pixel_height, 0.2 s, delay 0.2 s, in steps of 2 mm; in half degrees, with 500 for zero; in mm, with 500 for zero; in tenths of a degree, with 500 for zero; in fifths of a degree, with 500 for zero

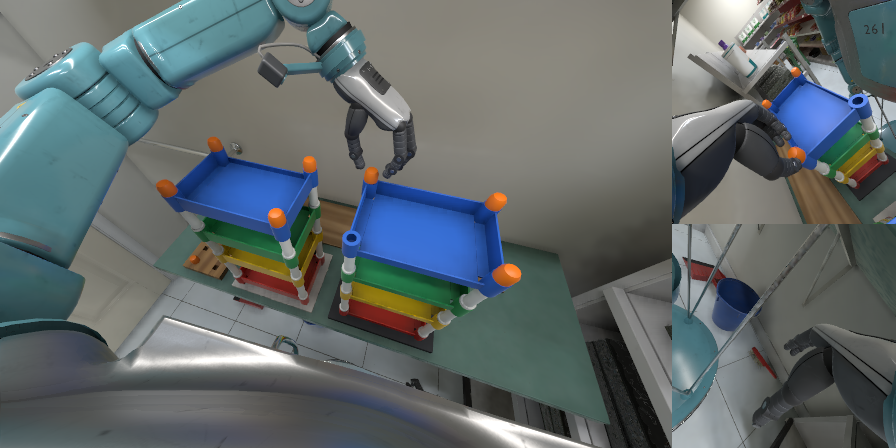R 239 858 -40, 5 100 3, -14 -2 99, 96, tips 15 -12 123, 21 106 124, 4 106 125. L 62 232 292, 4 100 -1, -92 4 40, 31, tips 15 -24 124, 21 -70 125, 4 -70 125. Base. Head 14 53. Camera 1458, 0 80 60, 100 0 0

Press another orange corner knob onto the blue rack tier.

R416408300t500500500i500500500 L389163617500500499509t500504500i500496500m500495500 B500500500 E500500
